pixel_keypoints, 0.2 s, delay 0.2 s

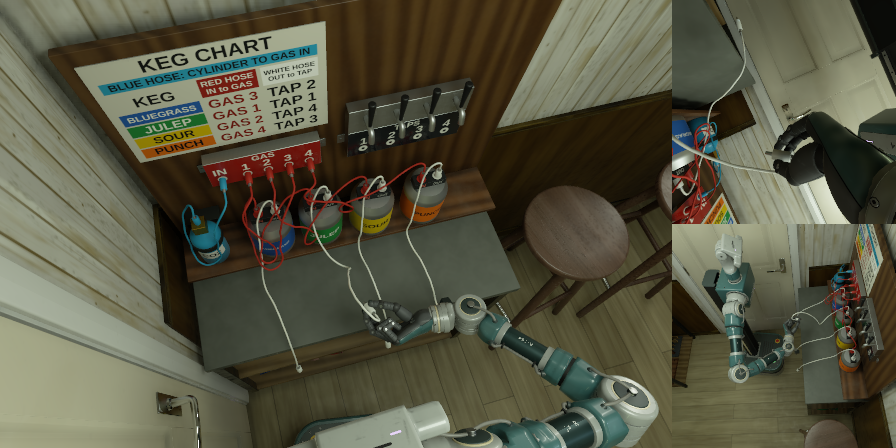R 78 197 1052, -87 -49 0, -48 87 11, 8, tips 14 33 124, 24 57 125, 5 55 125, -10 43 56, -22 42 51. Base. Camera 2057, 0 -42 -91

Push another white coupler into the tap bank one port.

R587618484542580477538589481t502516495i498490496m500493496r500499500l500500500 B500500500
